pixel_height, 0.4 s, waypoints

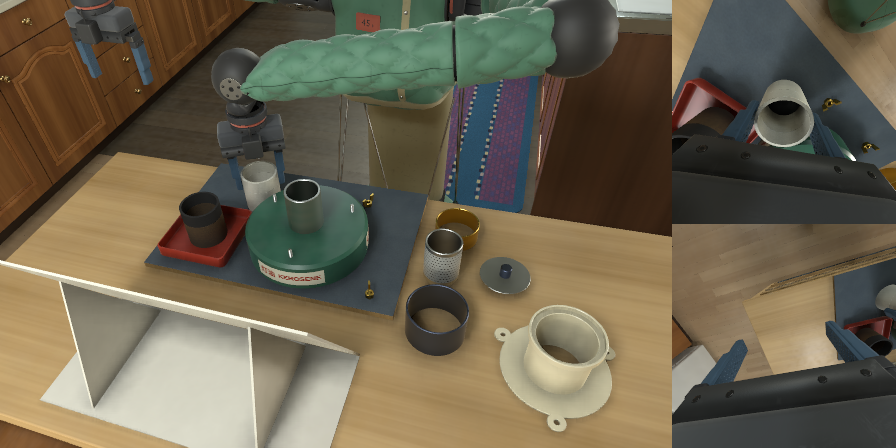R -439 439 917, 0 100 0, 94 0 -34, 110. L -179 594 769, 0 100 0, 98 0 17, 68. Camera 663, -4 68 73, 100 6 0

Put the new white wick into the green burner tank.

R119073224500500500500 L259175075500500500496
